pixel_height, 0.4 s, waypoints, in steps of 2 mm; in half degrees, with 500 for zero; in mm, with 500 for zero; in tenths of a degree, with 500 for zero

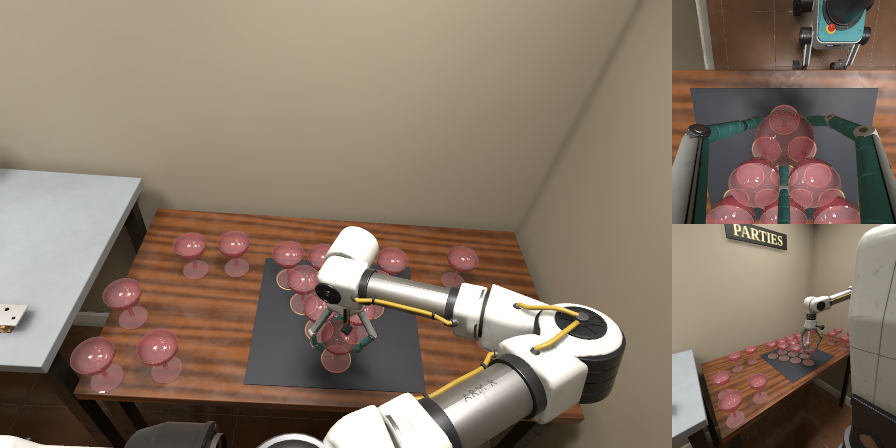R 74 871 516, 0 100 0, -86 0 52, 75, tips 0 -43 199, 39 22 199, -38 22 199. Base. Camera 1733, 5 70 71, 100 -7 0

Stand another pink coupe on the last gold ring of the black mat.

R339338431500502500504t500498500i501500500m499501500 B500501500
